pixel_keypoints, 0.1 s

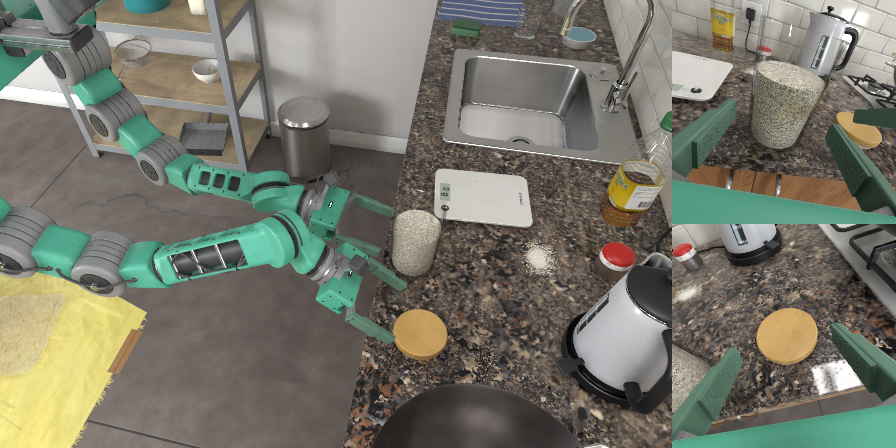R 102 154 894, 80 54 27, -27 71 -65, 104. L 92 12 1022, 94 33 -7, -30 71 -64, 104. Base. Camera 1756, -1 -67 -74

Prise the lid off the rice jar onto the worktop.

R487554481547565483532650481 L469461492516522491531459492
